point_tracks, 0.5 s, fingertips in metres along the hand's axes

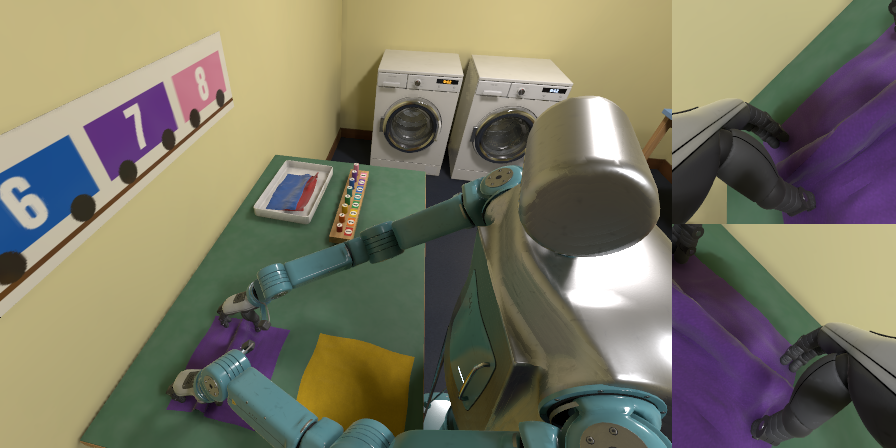R -254 273 902, -3 75 66, -98 -15 12, 73, tips 15 3 124, 21 91 126, 4 91 125. L -306 395 762, -3 75 66, 98 14 -11, 67, tips 15 -7 125, 21 -88 126, 4 -90 125. Base. Camera 818, 1 -75 -66
0: (233.6, 297.4, 0.823)
1: (257.4, 327.6, 0.897)
2: (224.9, 321.0, 0.908)
3 thumb: (0.015, 0.003, 0.124)
4 index: (0.021, 0.091, 0.126)
5 middle: (0.004, 0.091, 0.125)
10: (187.4, 372.7, 0.682)
11: (219.1, 400.3, 0.757)
12: (183.1, 392.5, 0.767)
13 thumb: (0.015, -0.007, 0.125)
14 index: (0.021, -0.088, 0.126)
15 middle: (0.004, -0.090, 0.125)
base: (0.000, 0.000, 0.000)

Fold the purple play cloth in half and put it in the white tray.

0: (239.6, 297.6, 0.819)
1: (256.6, 327.6, 0.897)
2: (226.1, 319.4, 0.901)
3 thumb: (0.015, 0.007, 0.125)
4 index: (0.021, 0.088, 0.126)
5 middle: (0.004, 0.088, 0.125)
10: (194.5, 374.0, 0.678)
11: (220.1, 401.0, 0.758)
12: (182.2, 391.1, 0.760)
13 thumb: (0.015, -0.005, 0.124)
15 middle: (0.004, -0.088, 0.125)
